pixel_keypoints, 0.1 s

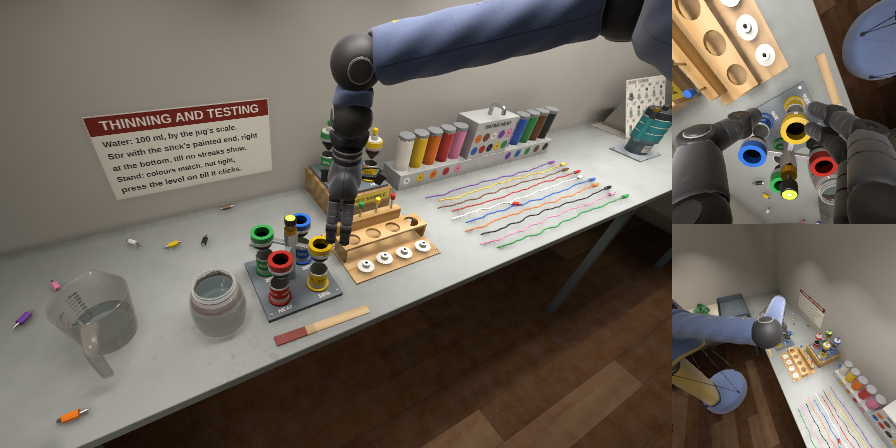R 9 5 788, -7 76 64, -10 64 -77, 59, tips 0 -41 176, 15 40 178, -15 40 178. Base. Camera 695, 7 -77 -63

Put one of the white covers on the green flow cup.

R523437530523485527511515527t500500500i500500500m500501500 B500500500
